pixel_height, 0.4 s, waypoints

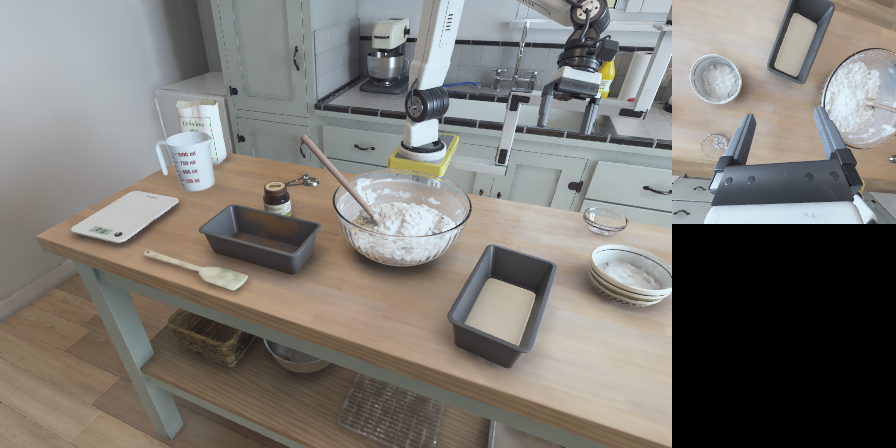R 405 241 688, -21 86 -47, -98 -19 9, 68. Camera 542, -1 54 84, 100 2 0

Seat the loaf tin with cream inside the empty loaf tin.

R573183228499522516485
